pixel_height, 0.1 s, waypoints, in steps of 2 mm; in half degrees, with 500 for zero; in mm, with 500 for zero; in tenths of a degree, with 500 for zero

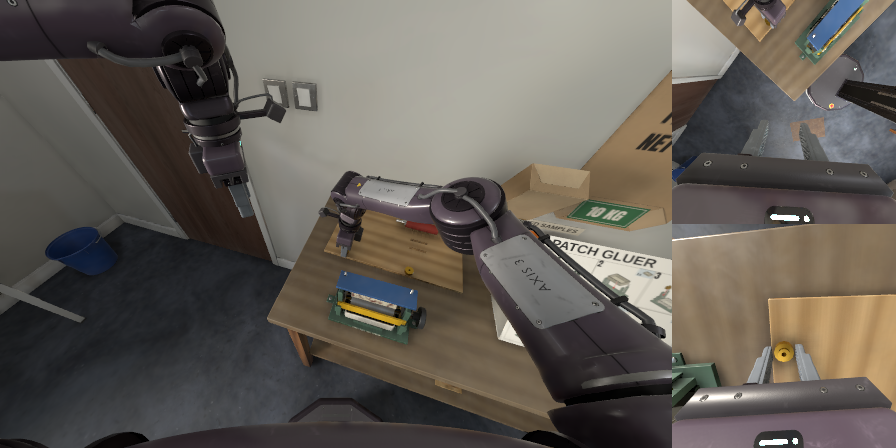R 34 624 471, -6 100 2, 30 0 95, 32. L -168 270 315, 0 100 0, 35 0 -94, 44. Base. Camera 1450, 0 73 69, 100 0 0

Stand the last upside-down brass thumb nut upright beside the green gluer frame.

R345248413500500499468 L244200590 B500500500
